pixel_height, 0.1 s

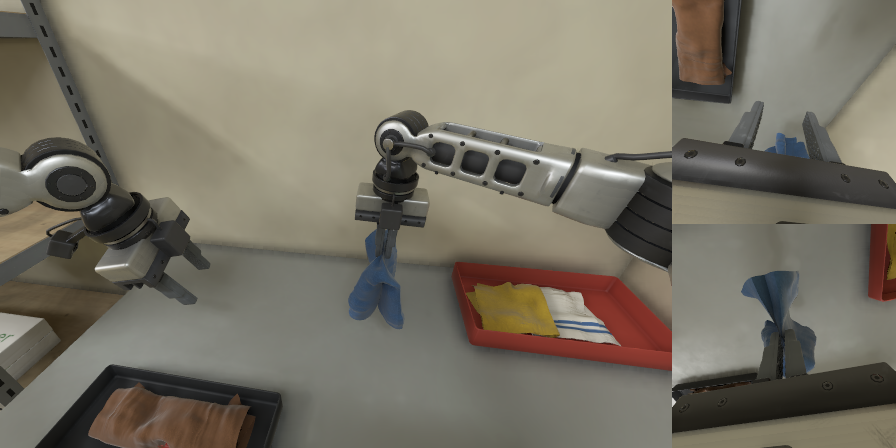R 87 314 420, -3 100 6, 99 4 -16, 5. L -217 301 327, 25 93 27, 4 -29 96, 50. Base. Head -6 32. Camera 513, 0 52 85, 100 0 0

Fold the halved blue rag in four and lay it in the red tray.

R374243189505500505499 L193279212 B500500500
